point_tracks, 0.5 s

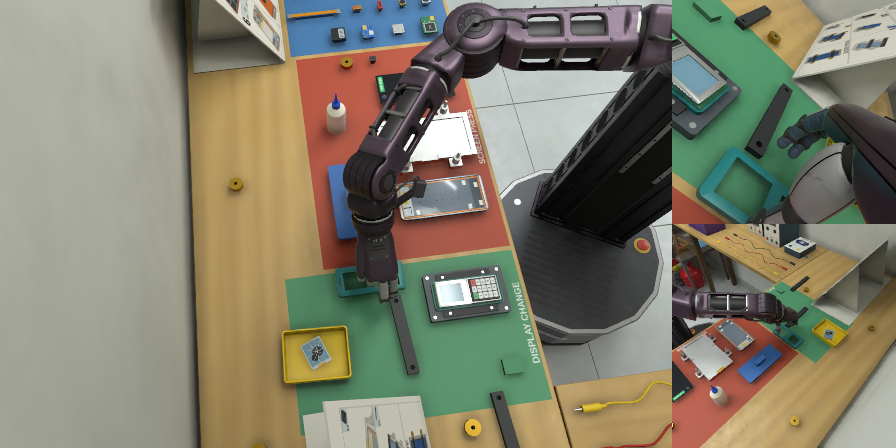R 79 84 887, 2 38 93, 14 92 -37, 60, tips 13 4 106, 20 76 106, 5 75 105, -8 34 55, -18 33 50. Base. Camera 901, -1 -37 -93
0: (386.6, 249.4, 0.776)
1: (377.6, 250.6, 0.902)
2: (385.5, 295.5, 0.873)
3: (0.013, 0.004, 0.106)
4: (0.020, 0.076, 0.106)
5: (0.005, 0.075, 0.105)
6: (-0.008, 0.034, 0.055)
7: (-0.018, 0.033, 0.050)
base: (0.000, 0.000, 0.000)

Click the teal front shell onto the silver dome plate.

0: (374.5, 249.7, 0.787)
1: (366.3, 250.2, 0.913)
2: (373.9, 295.7, 0.883)
3: (0.013, 0.001, 0.105)
4: (0.020, 0.077, 0.106)
5: (0.005, 0.077, 0.105)
7: (-0.018, 0.032, 0.050)
